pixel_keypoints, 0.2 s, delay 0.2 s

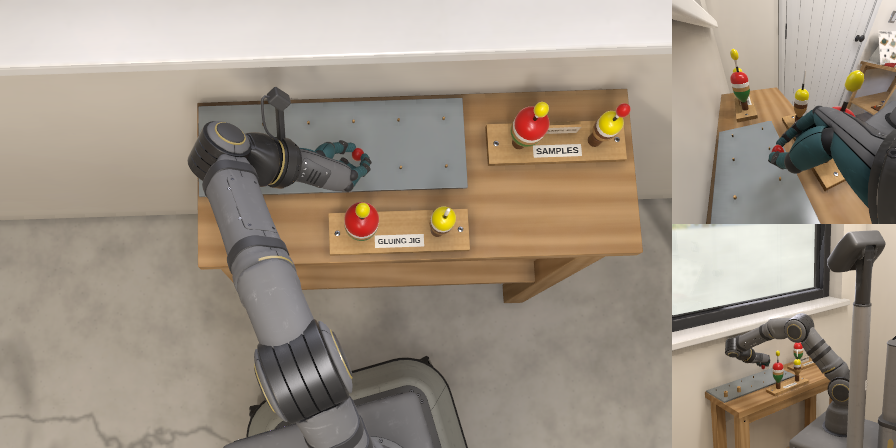R 28 -96 1267, 45 -37 82, 76 64 -13, 3, tips 12 28 104, 13 51 105, 6 37 54. Camera 1318, -1 -19 -98

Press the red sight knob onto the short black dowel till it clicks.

R546461422565396429578406430t500507498i501494498m500500500
